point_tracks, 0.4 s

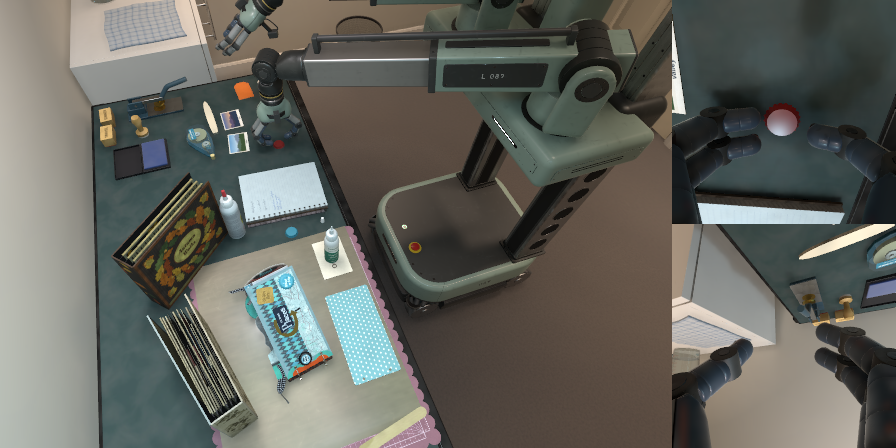R -302 -503 1139, -75 35 56, -1 84 -55, 52, tips 0 -35 146, 12 34 147, -12 34 147. L -163 -237 1178, -1 55 84, 95 -26 18, 34, tips 0 26 130, 12 -25 131, -12 -25 130. Camera 875, 1 -55 -84
0: (253.0, 11.8, 1.072)
1: (226.8, 31.9, 1.159)
2: (222.7, 47.5, 1.119)
3: (0.000, -0.035, 0.146)
4: (0.012, 0.034, 0.147)
5: (-0.012, 0.034, 0.147)
10: (272.6, 106.4, 1.077)
11: (286.9, 137.4, 1.182)
12: (268.4, 141.7, 1.173)
13: (0.000, 0.026, 0.130)
14: (0.012, -0.025, 0.131)
15: (-0.012, -0.025, 0.130)

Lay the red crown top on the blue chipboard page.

0: (253.0, 11.8, 1.072)
1: (226.8, 31.9, 1.159)
2: (222.7, 47.6, 1.119)
4: (0.012, 0.035, 0.147)
10: (281.2, 109.5, 1.094)
11: (294.4, 139.9, 1.200)
12: (276.2, 144.0, 1.190)
14: (0.012, -0.025, 0.130)
